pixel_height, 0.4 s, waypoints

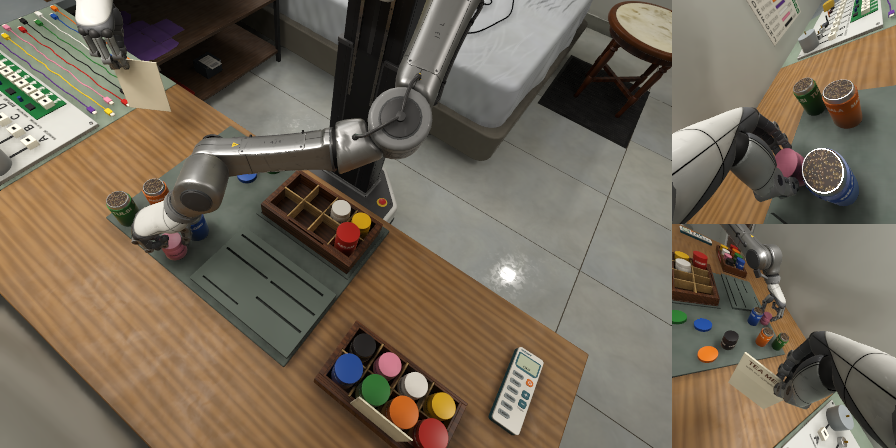R -425 548 726, 0 100 -1, 7 -1 -100, 0, tips 18 46 133, 25 60 134, 7 58 132, -11 43 71. L -284 706 365, 0 100 0, 99 0 15, 39, tips 14 -21 134, 26 -76 136, 6 -76 136, -11 -43 71. Base. Camera 770, 8 85 52, 100 -10 0

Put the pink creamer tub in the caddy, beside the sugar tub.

R121060222500500500500t504520491i498490496m499491495r500500500 L169239063500500500481t504460486i497519494m499519492r500500497
